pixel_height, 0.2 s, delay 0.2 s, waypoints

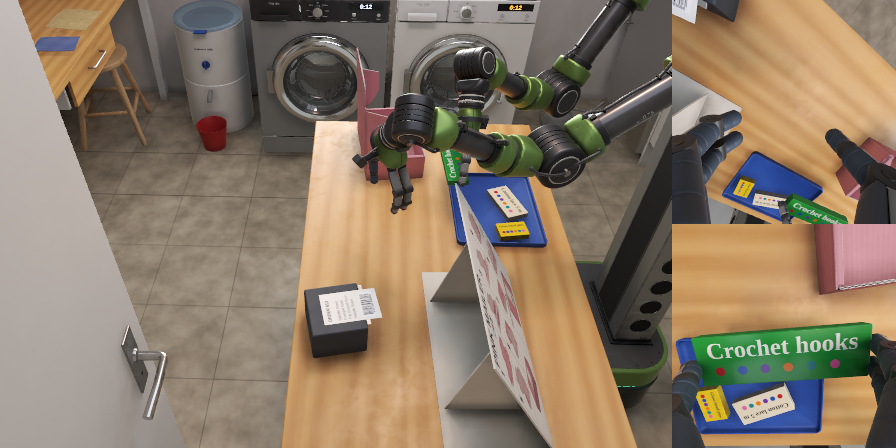R 291 919 1183, -12 99 -1, -2 1 100, 126, tips 0 -88 137, 12 85 139, -12 85 140. L 105 840 976, 0 100 0, -47 0 89, 84, tips 0 52 146, 12 -50 147, -12 -50 147. Base. Camera 1025, 0 69 72, 100 0 0

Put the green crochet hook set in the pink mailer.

R416134108501502500500t500523510i500483507m500480508 L386190185500501501476t500483498i500514499m500515499
